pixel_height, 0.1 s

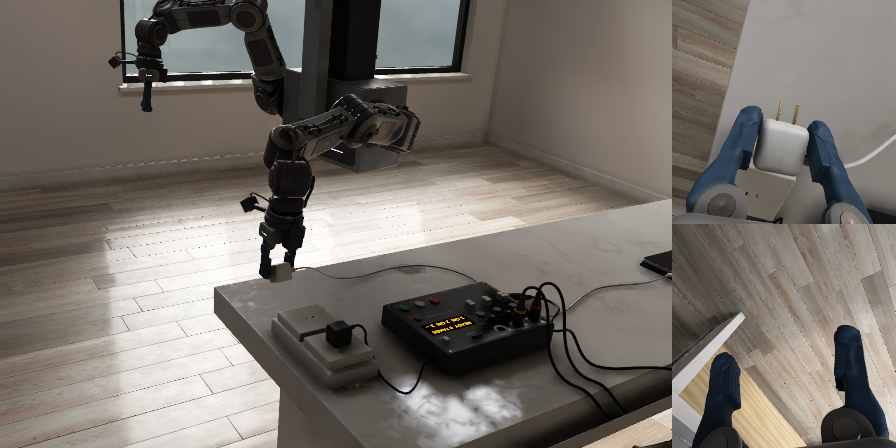R -452 409 1777, -6 99 -11, -28 9 96, 72. L -68 556 1177, -9 99 7, 79 3 62, 32. Base. Camera 645, 3 37 93, 100 -7 0

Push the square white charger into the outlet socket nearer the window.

L279265098483501487468 B500500500
